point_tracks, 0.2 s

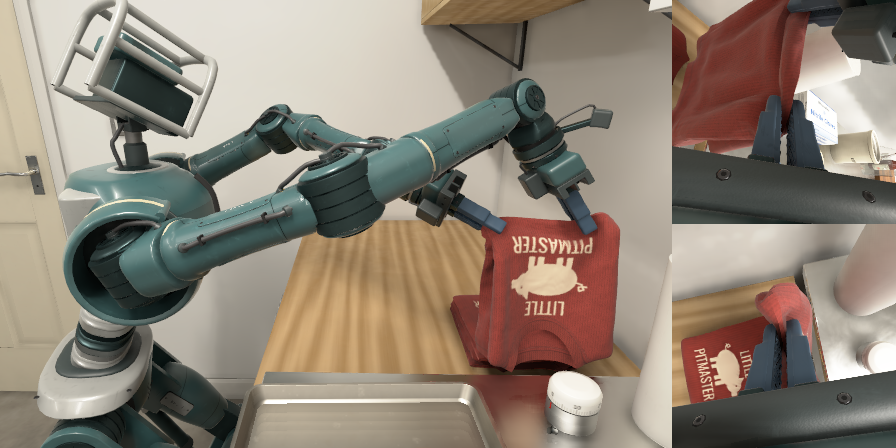R 373 -1 646, 57 80 19, -4 26 -96, 7. L 243 5 657, 81 52 -27, -5 -39 -92, 7. Base. Camera 1329, -1 -95 -32
0: (544.6, 156.5, 0.623)
1: (578.2, 220.1, 0.659)
2: (587.3, 224.7, 0.634)
10: (425.6, 187.5, 0.689)
11: (496.4, 222.7, 0.645)
12: (491.3, 229.5, 0.670)
base: (0.000, 0.000, 0.000)

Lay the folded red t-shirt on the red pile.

0: (544.4, 160.4, 0.624)
1: (578.3, 223.6, 0.660)
2: (587.1, 228.2, 0.635)
10: (424.9, 190.7, 0.690)
11: (495.4, 226.1, 0.647)
12: (490.7, 232.4, 0.670)
